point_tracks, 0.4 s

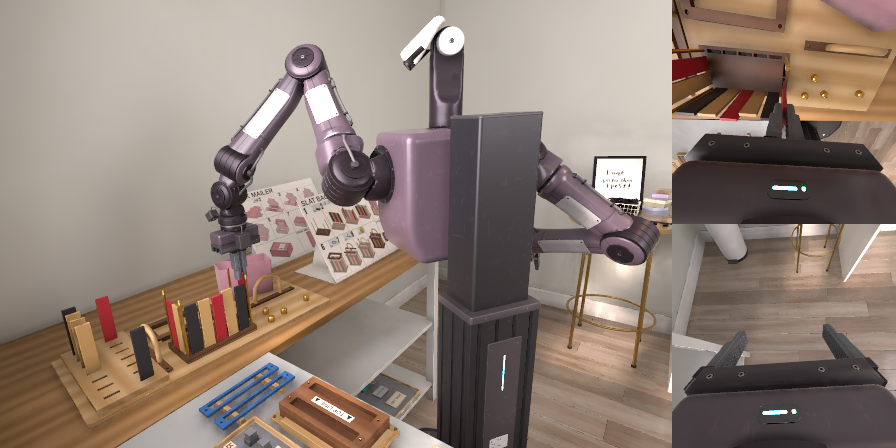R 639 137 1385, 44 53 73, 81 12 -58, 110. L -242 126 999, 7 96 27, 69 -24 68, 5. Base. Camera 542, -6 -96 -27
0: (513.2, 245.4, 1.298)
1: (497.8, 258.8, 1.423)
2: (537.6, 265.3, 1.347)
10: (233.1, 227.6, 0.967)
11: (243.7, 271.3, 1.008)
12: (235.3, 274.5, 0.991)
base: (0.000, 0.000, 0.000)

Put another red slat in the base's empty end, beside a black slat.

0: (513.2, 245.4, 1.297)
1: (497.8, 258.8, 1.422)
2: (537.6, 265.3, 1.347)
10: (233.0, 229.3, 0.967)
11: (242.8, 273.3, 1.007)
12: (236.1, 275.9, 0.993)
